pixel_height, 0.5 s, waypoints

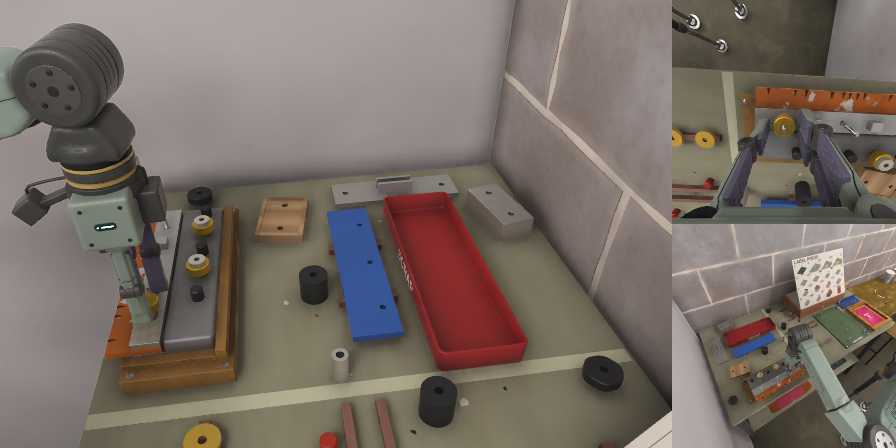R -222 403 435, 0 100 0, -18 0 98, 36. Base. Camera 484, -2 59 81, 100 3 0

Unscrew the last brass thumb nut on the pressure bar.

R142294080500500500481 B500500500
